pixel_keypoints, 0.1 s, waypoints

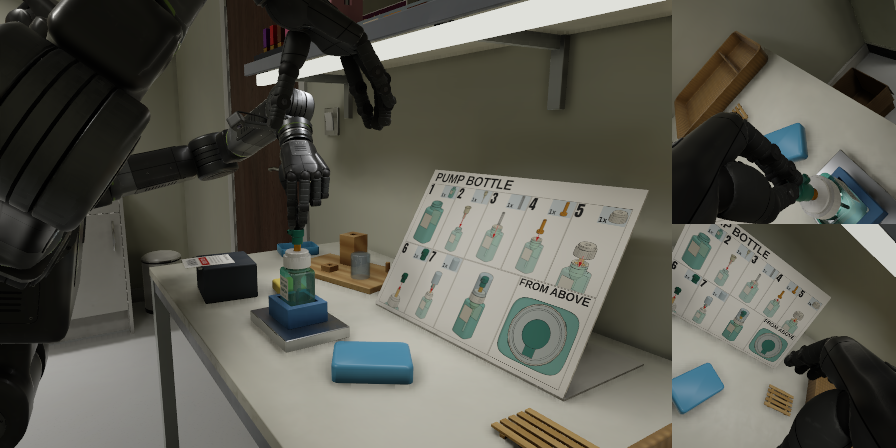R -11 -120 554, 1 98 19, 92 -8 39, 96, tips 15 -12 123, 21 106 124, 4 106 125, -13 107 122, -28 104 102. L -67 -6 836, 2 98 18, -27 -17 95, 0, tips 15 -41 124, 23 -50 126, 6 -49 125, -10 -40 61, -21 -39 55. Base. Camera 347, -1 -98 -19

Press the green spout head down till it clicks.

R488172500 L459400503459504505461508505t501489496i499505498m499504498r500500497l500500498 B500500500
